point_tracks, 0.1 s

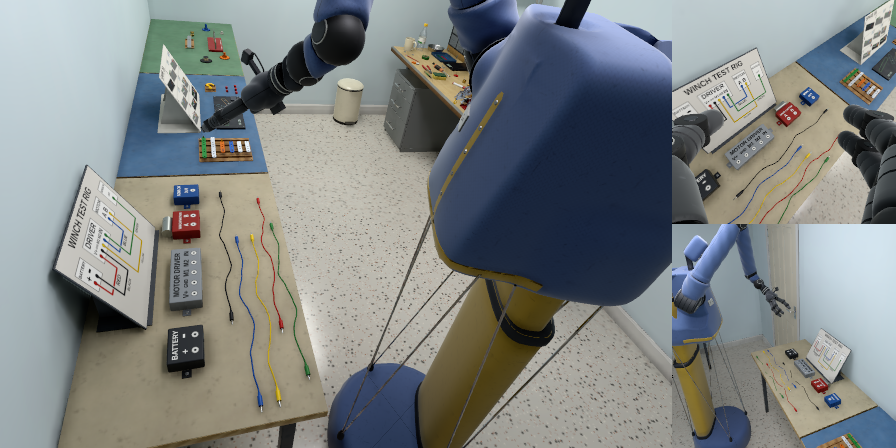R -238 -255 950, -70 17 70, 53 -54 66, 124, tips 0 -75 176, 15 71 178, -15 71 178. Base. Camera 1017, 13 -76 -64
0: (261.5, 92.3, 0.866)
1: (209.0, 124.4, 0.902)
2: (252.1, 101.5, 0.997)
3: (0.000, -0.075, 0.176)
4: (0.015, 0.071, 0.178)
5: (-0.015, 0.071, 0.178)
base: (0.000, 0.000, 0.000)

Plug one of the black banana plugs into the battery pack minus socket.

0: (258.0, 113.3, 0.892)
1: (212.1, 148.1, 0.931)
2: (249.7, 130.1, 1.020)
3: (0.000, -0.069, 0.177)
4: (0.015, 0.059, 0.178)
5: (-0.015, 0.059, 0.178)
